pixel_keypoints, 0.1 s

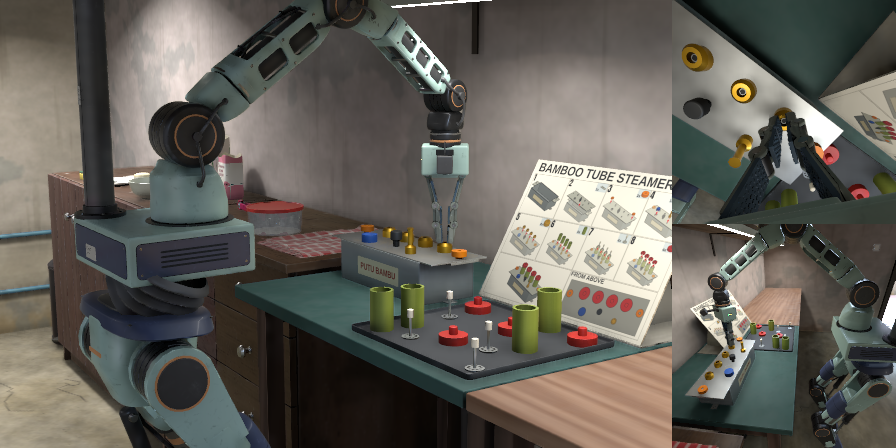R 224 18 2035, 2 98 18, 99 1 -13, 9. Base. Camera 1283, -1 -98 -17

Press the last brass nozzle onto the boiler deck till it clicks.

R607438502598525502615525501 B500500500
